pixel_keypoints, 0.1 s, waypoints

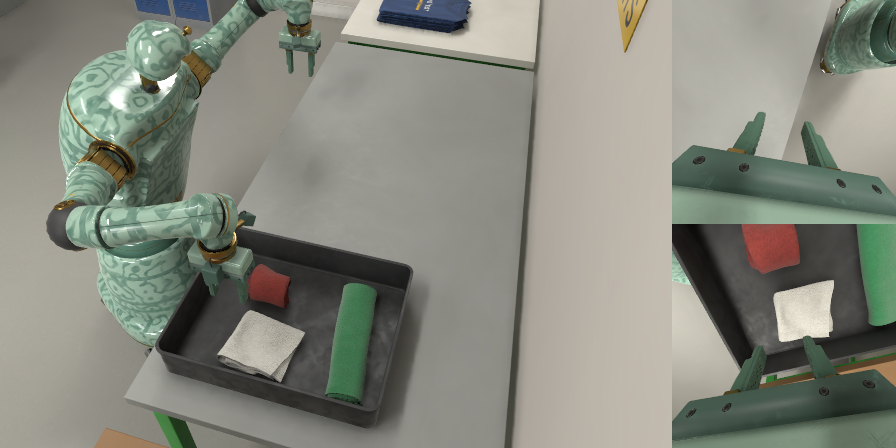R -212 134 1086, 0 71 70, 95 22 -22, 53. L -104 -455 1625, -2 69 72, -96 -20 17, 51. Base. Camera 1063, 1 -69 -72

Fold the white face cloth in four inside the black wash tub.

R384577552381627549411641544 L463212500 B500500500
